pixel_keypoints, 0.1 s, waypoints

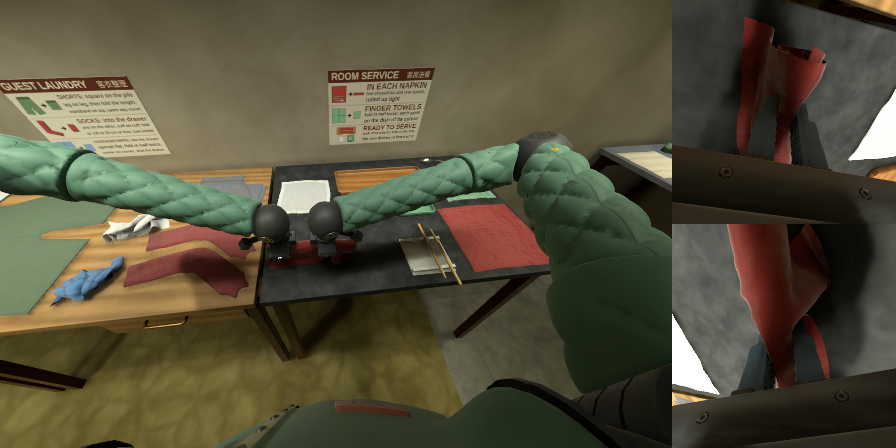R -33 71 715, -4 38 92, 10 92 -38, 16. L -158 77 708, -4 38 93, -10 -92 37, 14. Base. Head -7 46. Camera 1430, 0 -69 -72

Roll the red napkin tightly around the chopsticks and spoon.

R489516496488530494489542499 L442520495449533493449543498 B500500500 E500500
